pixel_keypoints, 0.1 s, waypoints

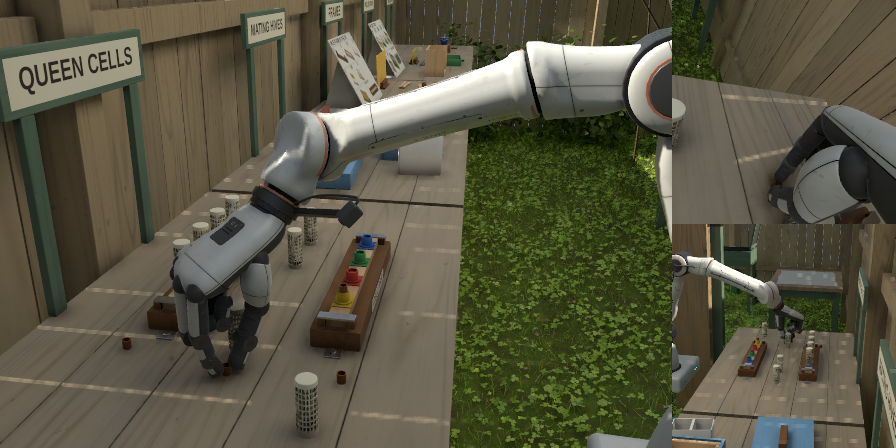R -140 171 811, -3 94 33, -83 16 -53, 0, tips 22 53 176, 23 81 178, 9 63 97, -14 57 86, -30 57 77. Camera 471, 0 -93 -36

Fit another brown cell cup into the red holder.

R387570500397696500382703500t501510497i502491497m500500497r500501497l500501498
